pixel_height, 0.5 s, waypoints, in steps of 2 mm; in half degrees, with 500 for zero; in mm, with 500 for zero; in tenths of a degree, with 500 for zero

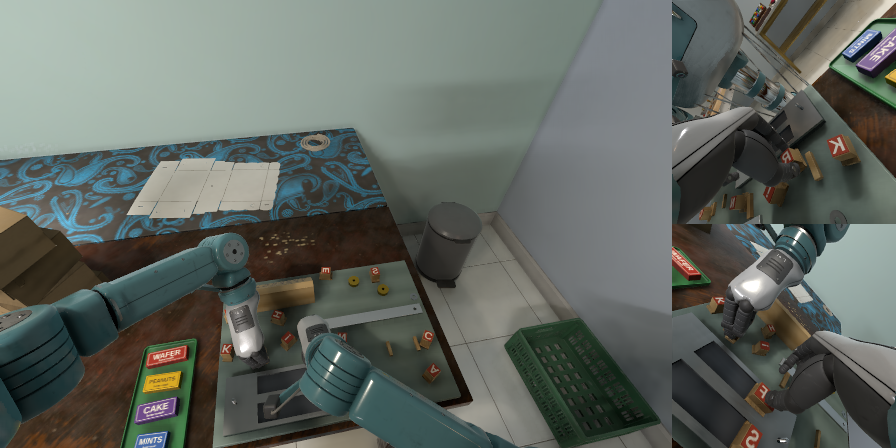R -39 592 232, 1 100 0, -26 0 97, 19, tips 16 23 125, 16 71 125, 6 43 71. L -151 624 251, 13 99 5, -34 0 94, 8, tips 15 -30 124, 15 -62 125, 7 -44 69. Base. Camera 1420, 0 72 70, 100 0 0

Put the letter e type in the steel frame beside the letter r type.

R319294429508425487501t500500500i499500500m500500502 L266353407497425498492t500490498i501509497m500500495 B500500500
